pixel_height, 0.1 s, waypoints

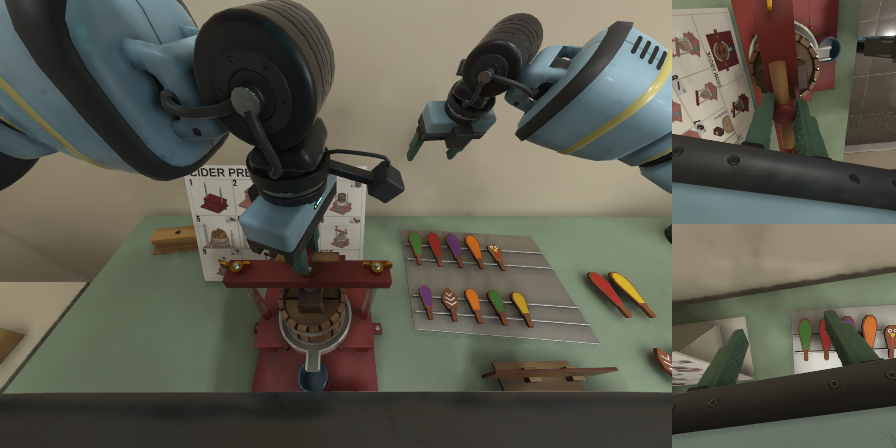R 210 261 445, -3 91 41, 100 0 7, 80. L -41 252 169, -1 100 0, -35 0 -94, 21. Base. Head 0 48. Camera 553, 0 74 67, 100 0 0

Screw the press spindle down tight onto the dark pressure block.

R430152292 L305255302500501500523 B499500500 E498501
